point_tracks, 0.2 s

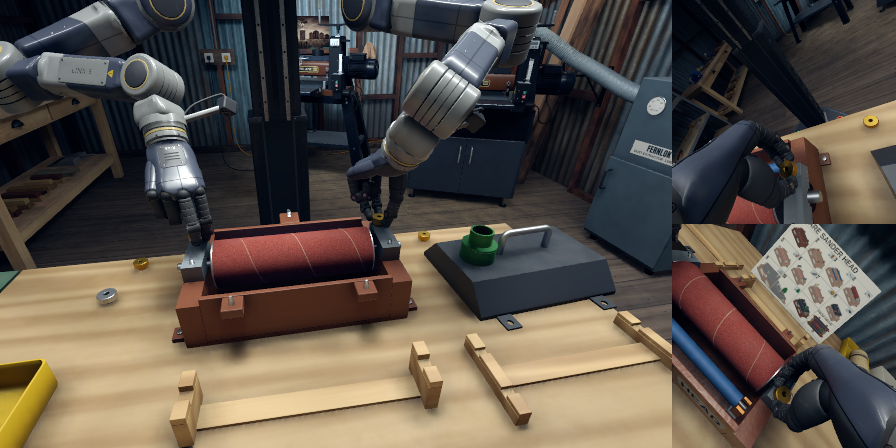R -217 11 557, 1 88 48, 43 43 -79, 17, tips 15 31 124, 23 60 124, 7 66 126, -10 43 56, -22 42 51. L 75 -14 601, 0 87 49, 52 42 -75, 18, tips 15 -30 124, 25 -63 126, 6 -64 125, -10 -43 56, -22 -41 51. Base. Camera 397, 0 -88 -48
0: (181.4, 156.4, 0.499)
1: (196.6, 224.6, 0.572)
2: (199.4, 235.0, 0.542)
3: (0.015, 0.031, 0.124)
4: (0.023, 0.060, 0.124)
5: (0.007, 0.066, 0.126)
6: (-0.010, 0.043, 0.056)
7: (-0.022, 0.042, 0.051)
10: (383.9, 146.1, 0.543)
11: (386.0, 219.3, 0.587)
12: (372.5, 210.4, 0.616)
13: (0.015, -0.030, 0.124)
14: (0.025, -0.063, 0.126)
15: (0.006, -0.064, 0.125)
16: (-0.010, -0.043, 0.056)
17: (-0.022, -0.041, 0.051)
base: (0.000, 0.000, 0.000)

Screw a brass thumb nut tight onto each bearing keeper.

0: (178.9, 157.0, 0.498)
1: (194.8, 225.6, 0.569)
2: (196.7, 235.3, 0.542)
3: (0.014, 0.031, 0.124)
4: (0.023, 0.061, 0.124)
5: (0.006, 0.066, 0.126)
6: (-0.011, 0.043, 0.055)
7: (-0.021, 0.042, 0.051)
10: (383.3, 146.7, 0.543)
11: (383.2, 218.3, 0.592)
12: (374.8, 212.6, 0.611)
13: (0.015, -0.029, 0.124)
14: (0.025, -0.062, 0.126)
15: (0.006, -0.065, 0.125)
17: (-0.021, -0.041, 0.051)
